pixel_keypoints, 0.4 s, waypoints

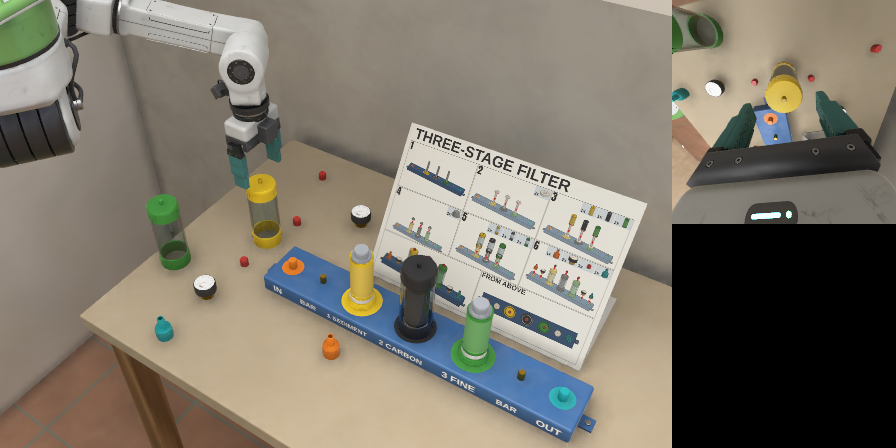R -146 -106 1332, 3 74 68, 56 -57 60, 84. Base. Camera 1002, -3 -74 -68

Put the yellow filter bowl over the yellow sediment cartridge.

R419379535408477534442433532
